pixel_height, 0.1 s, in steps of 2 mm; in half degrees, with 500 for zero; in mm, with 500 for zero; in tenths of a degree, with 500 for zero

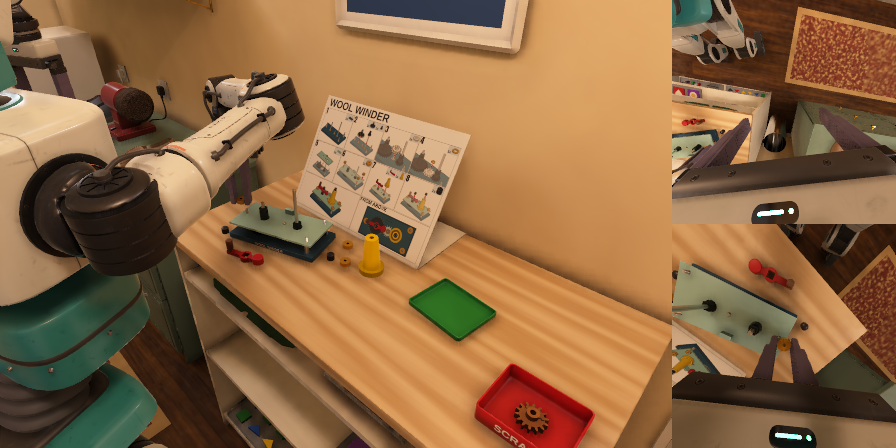R -247 526 937, 0 100 -1, -98 0 19, 24. L -630 321 949, 0 100 0, -89 0 46, 128. Base. Camera 1454, -2 54 84, 100 3 0

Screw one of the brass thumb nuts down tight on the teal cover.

R244200461500476499476
